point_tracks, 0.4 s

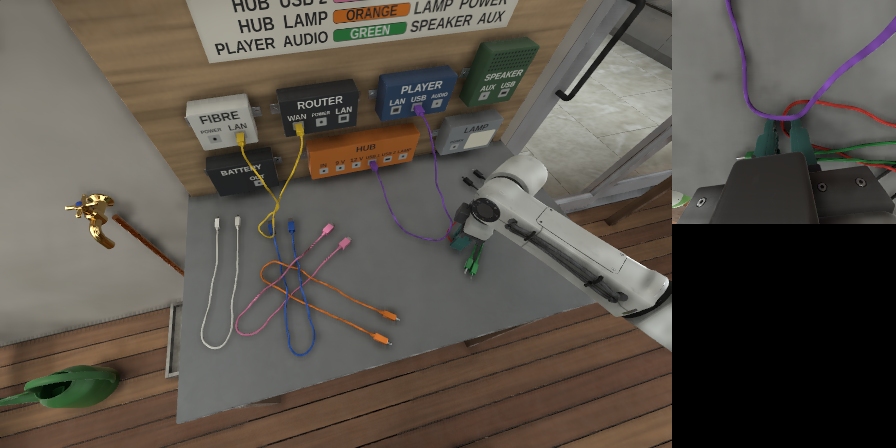R 305 41 671, -6 52 85, 45 -75 49, 19. Base. Head -14 57. Camera 603, 0 -54 -84
0: (483.5, 212.6, 0.569)
1: (456.0, 245.5, 0.661)
2: (459.5, 233.4, 0.680)
base: (0.000, 0.000, 0.000)
head: (-0.244, 0.995)

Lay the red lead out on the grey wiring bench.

0: (482.5, 213.8, 0.571)
1: (456.1, 243.4, 0.669)
2: (457.9, 237.1, 0.679)
